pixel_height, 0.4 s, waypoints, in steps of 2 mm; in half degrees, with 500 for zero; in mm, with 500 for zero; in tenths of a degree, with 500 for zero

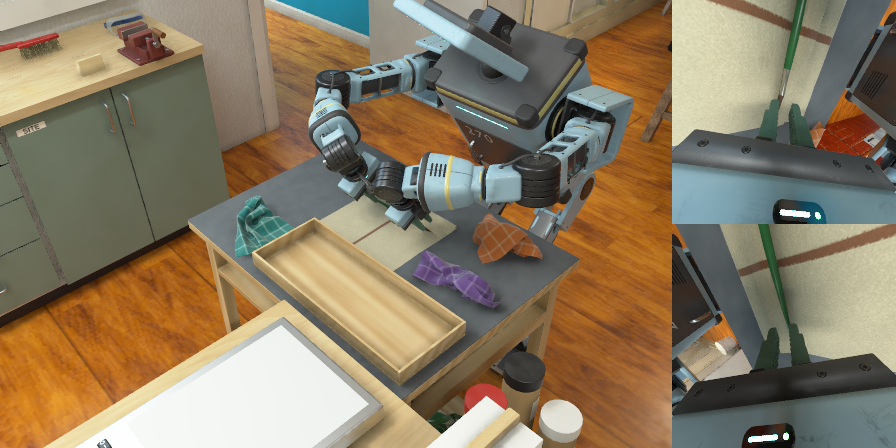R 47 1007 1402, 41 85 35, -64 53 -55, 16. L 158 1007 1276, 41 85 34, 65 -53 54, 16. Base. Camera 1890, -4 62 79, 100 6 0

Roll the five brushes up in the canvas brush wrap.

R374192444497500504507 L421220445497500504509
